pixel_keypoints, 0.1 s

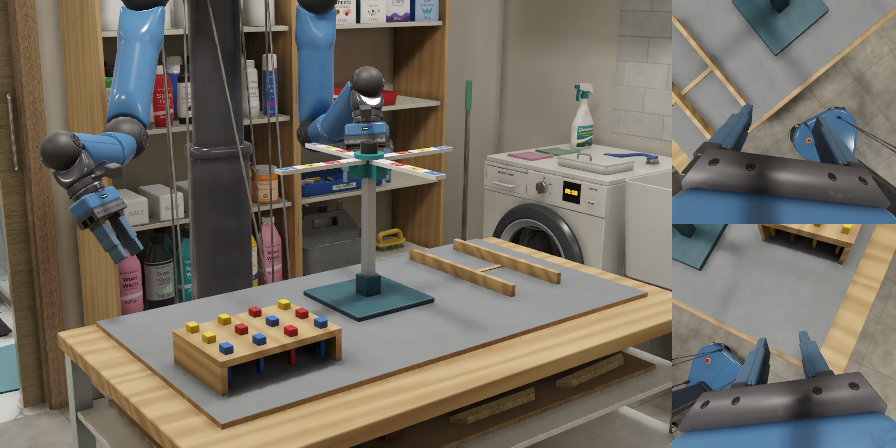R -391 51 1663, 54 84 2, -35 24 -91, 42. L 71 -105 2020, -1 99 -14, -97 3 26, 84. Base. Camera 612, 0 -97 -26

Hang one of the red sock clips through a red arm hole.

R257459500 L530353500508431500552428500 B503448561
